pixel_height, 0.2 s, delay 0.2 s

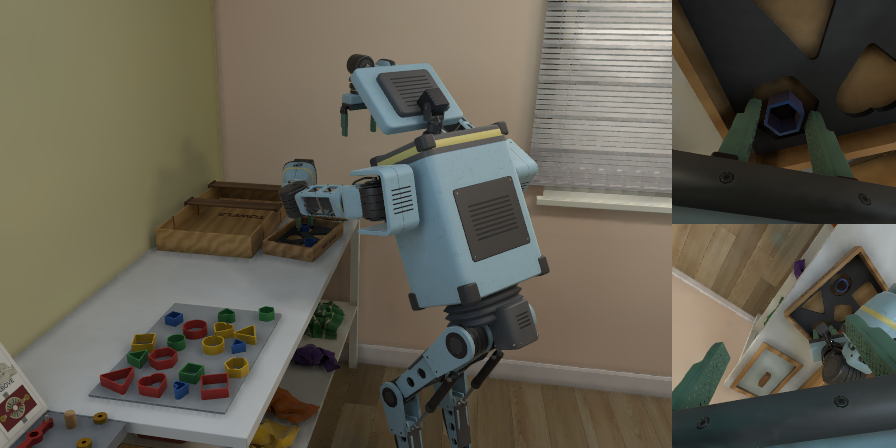R 79 430 2063, 0 100 0, -80 0 -60, 110. L -110 798 2168, 0 100 0, -79 0 -61, 43. Base. Camera 841, 0 35 94, 100 -1 0

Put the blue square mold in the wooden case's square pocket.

L302214081500498500500 B500500500
